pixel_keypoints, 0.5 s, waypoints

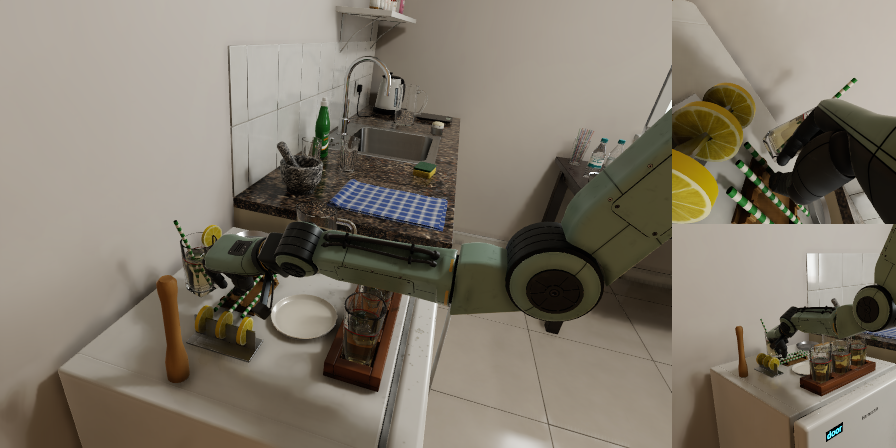R -215 125 795, -19 55 81, -89 -44 9, 3, tips 20 40 149, 21 72 150, 8 52 90, -14 48 80. Camera 527, 9 -89 -45

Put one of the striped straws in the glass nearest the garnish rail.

R393557508401602507388592508t500499500i500500500m500500500r500500500
